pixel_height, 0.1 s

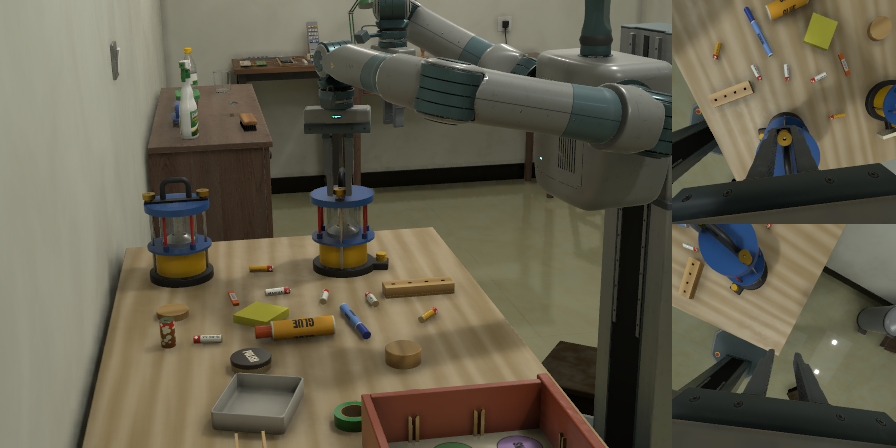R 119 421 2150, 0 100 0, -44 0 90, 35. L -6 501 1856, 0 100 0, -100 0 6, 25. Base. Camera 688, -1 30 96, 100 3 0

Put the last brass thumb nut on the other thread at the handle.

R392119267 L337188188501573500496
